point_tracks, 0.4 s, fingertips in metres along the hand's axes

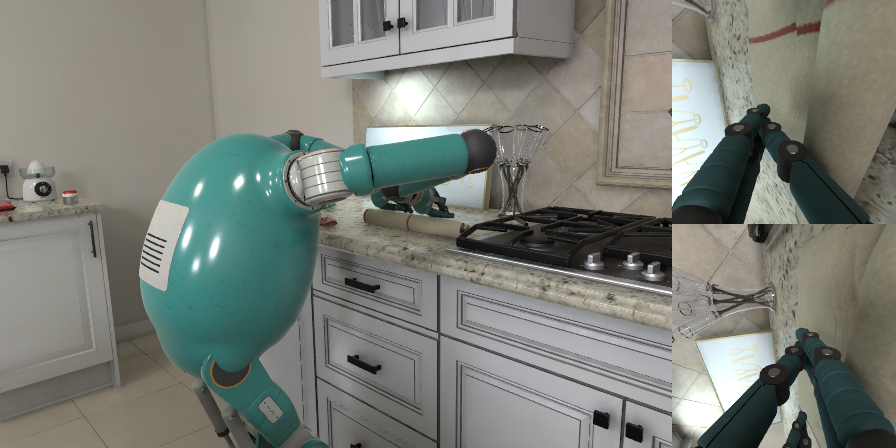R 322 -51 1581, 72 20 67, -23 97 -4, 0, tips 0 20 144, 12 22 157, -12 23 157. L 206 -32 1702, 59 55 59, -49 82 -28, 0, tips 0 -23 143, 12 -24 157, -12 -25 158. Base. Camera 1242, -3 -98 -19
0: (420.5, 195.8, 1.501)
1: (446.6, 202.0, 1.582)
2: (445.1, 208.7, 1.581)
3 thumb: (0.000, 0.020, 0.144)
4 index: (0.012, 0.022, 0.157)
5 middle: (-0.012, 0.023, 0.157)
10: (380.0, 190.2, 1.632)
11: (399.2, 215.4, 1.700)
12: (402.2, 210.2, 1.705)
13 thumb: (0.000, -0.023, 0.143)
14 index: (0.012, -0.024, 0.157)
15 middle: (-0.012, -0.025, 0.158)
base: (0.000, 0.000, 0.000)

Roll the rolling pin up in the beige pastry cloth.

0: (420.4, 196.8, 1.502)
1: (446.4, 203.0, 1.583)
2: (444.8, 209.6, 1.582)
3 thumb: (0.000, 0.035, 0.134)
4 index: (0.012, 0.010, 0.155)
5 middle: (-0.012, 0.015, 0.156)
10: (379.6, 191.0, 1.632)
11: (398.9, 216.2, 1.700)
12: (401.8, 211.0, 1.705)
13 thumb: (0.000, -0.037, 0.133)
14 index: (0.012, -0.016, 0.156)
15 middle: (-0.012, -0.015, 0.157)
